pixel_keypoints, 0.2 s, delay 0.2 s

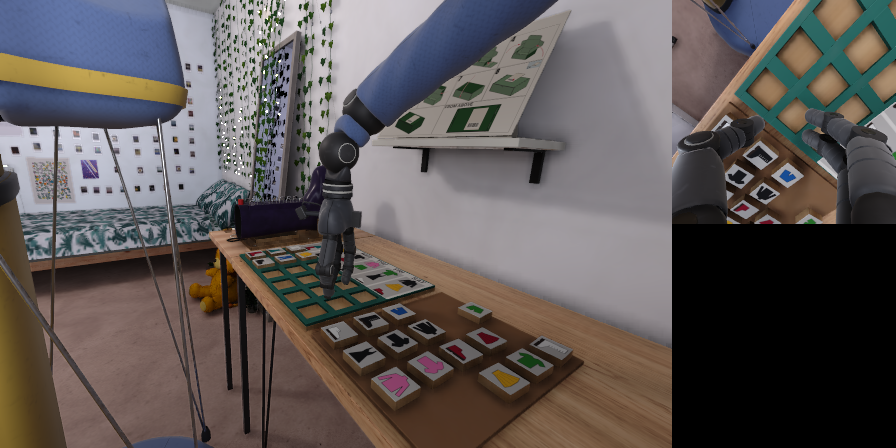R -3 120 650, -3 97 24, 30 -22 93, 51, tips 0 -37 176, 15 37 178, -15 36 178. Camera 1083, 4 -97 -23

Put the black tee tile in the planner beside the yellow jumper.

R537519374523622377543600383t500500500i500499500m500500500
